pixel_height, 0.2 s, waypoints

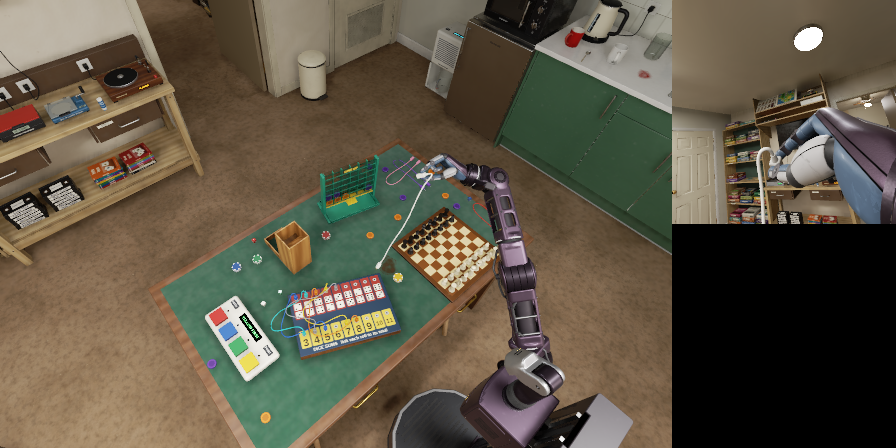R 247 767 726, -92 24 -31, -39 -65 65, 1, tips 12 29 105, 14 49 106, 6 37 55, -8 36 49, -18 35 44. Base. Camera 1472, 0 81 59, 100 0 0

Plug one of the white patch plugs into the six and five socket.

R426170710500500500499t502510497i501491497m500500500r500500500l500500500 B500500500
